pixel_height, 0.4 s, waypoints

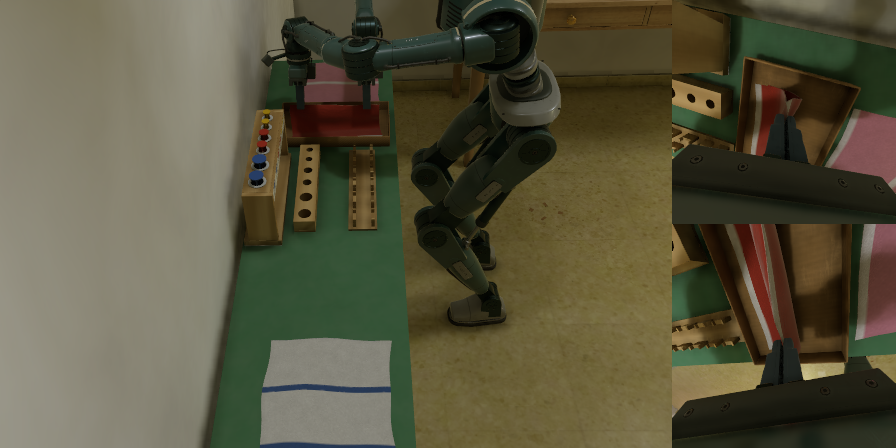R 39 1111 1627, 0 98 -21, 2 21 98, 2. L -144 1111 1636, -2 98 -21, 3 21 98, 2. Base. Camera 1195, -3 69 72, 100 4 0

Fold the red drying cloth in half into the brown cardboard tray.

R366105061492500500502 L301105062493500500502 B500500500
